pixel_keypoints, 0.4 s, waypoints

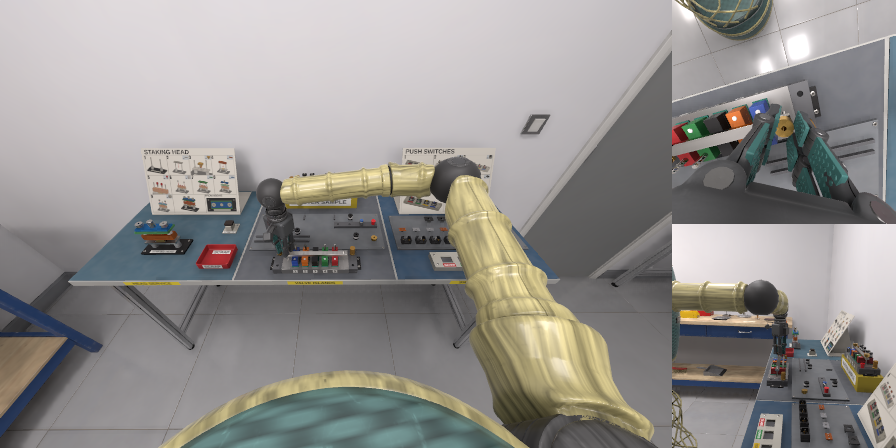R -180 84 790, 0 73 68, -85 -36 39, 20. Head -10 42. Camera 678, 0 -74 -67

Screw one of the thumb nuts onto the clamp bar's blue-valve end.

R444498500449539497448530504
